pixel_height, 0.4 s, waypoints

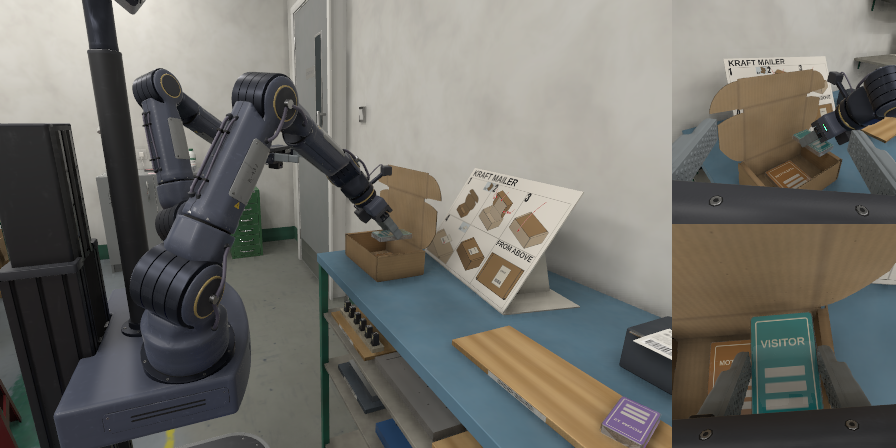R 150 286 978, 60 77 22, 35 0 -94, 55. L -99 104 1160, 94 7 -34, -34 2 -94, 110. Base. Camera 406, 0 26 96, 100 0 0

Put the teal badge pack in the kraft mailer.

R380226114500500500490 L303156302500500500500 B500500500
